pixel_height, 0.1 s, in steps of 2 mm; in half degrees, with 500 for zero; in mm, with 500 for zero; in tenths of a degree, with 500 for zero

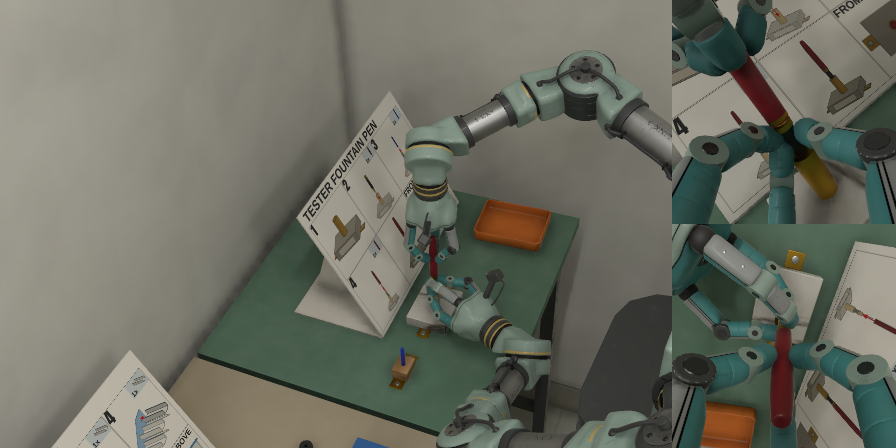R 69 1189 1244, 0 100 0, -75 1 66, 10, tips 0 -14 146, 12 6 145, -10 6 146. L 69 1263 1236, -61 0 79, 79 0 61, 4, tips 0 16 145, 5 -5 144, -4 -4 142. Base. Camera 2166, -6 66 75, 100 9 0

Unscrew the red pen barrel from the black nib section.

R432253489500548500503t500498500i502501500m498501500 L433284451500500500523t500473483i471519472m526517475 B500500500
